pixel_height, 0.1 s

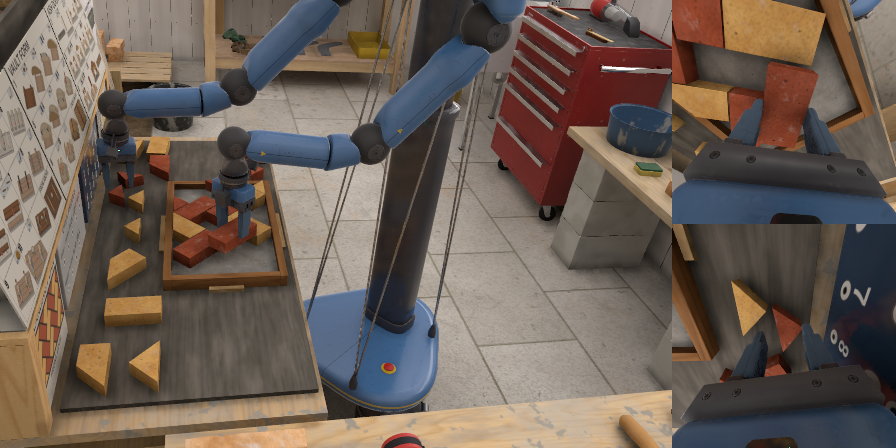R -499 897 1504, -2 100 0, -93 -2 -36, 49. L -165 867 1291, 0 100 0, 83 0 -56, 56. Base. Camera 971, 5 54 84, 100 -10 0

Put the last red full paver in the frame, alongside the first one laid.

R117183070500500500500 L232226103500500500482 B500500500
